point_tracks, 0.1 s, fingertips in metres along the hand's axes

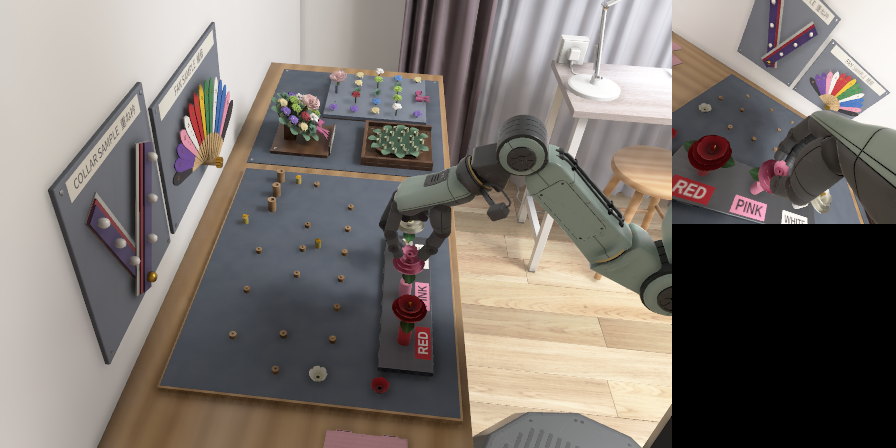R 129 41 1020, -9 77 64, -95 -25 17, 22, tips 20 34 149, 31 75 150, 8 76 150, -13 50 69. Base. Camera 809, 4 -78 -63
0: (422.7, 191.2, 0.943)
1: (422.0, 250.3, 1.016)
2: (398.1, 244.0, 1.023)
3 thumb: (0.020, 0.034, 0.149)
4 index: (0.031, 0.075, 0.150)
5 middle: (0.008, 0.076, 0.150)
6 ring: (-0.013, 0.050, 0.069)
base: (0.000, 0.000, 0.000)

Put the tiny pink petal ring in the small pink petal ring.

0: (422.7, 193.2, 0.945)
1: (417.7, 250.8, 1.019)
2: (402.3, 246.7, 1.024)
3 thumb: (0.020, 0.040, 0.147)
4 index: (0.030, 0.072, 0.149)
5 middle: (0.008, 0.073, 0.149)
